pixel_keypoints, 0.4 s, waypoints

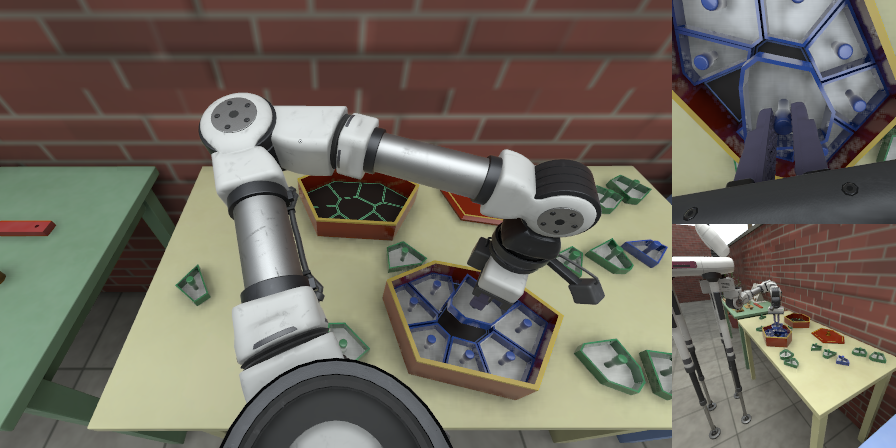R 235 118 492, 0 65 76, -55 63 -54, 14. Base. Head 0 50. Camera 583, 0 -65 -76

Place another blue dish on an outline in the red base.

R670555535640607521638621537 B500500500
